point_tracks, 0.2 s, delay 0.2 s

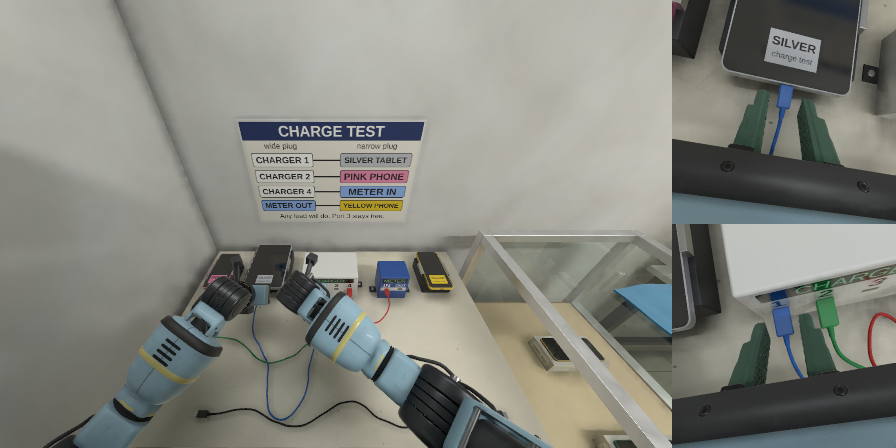R -79 206 688, 0 30 95, 100 0 0, 29. L -229 205 688, 0 24 97, 100 0 0, 28. Base. Camera 633, 0 -81 -59
0: (302.8, 291.7, 0.574)
1: (300.2, 292.5, 0.688)
2: (316.6, 292.4, 0.688)
10: (242.0, 294.5, 0.571)
11: (266.0, 292.2, 0.688)
12: (249.8, 292.1, 0.688)
base: (0.000, 0.000, 0.000)

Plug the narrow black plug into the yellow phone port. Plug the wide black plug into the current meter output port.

0: (311.0, 297.5, 0.542)
1: (307.7, 296.9, 0.658)
2: (326.5, 298.0, 0.655)
10: (237.8, 298.1, 0.544)
11: (262.9, 295.1, 0.661)
12: (243.6, 296.1, 0.658)
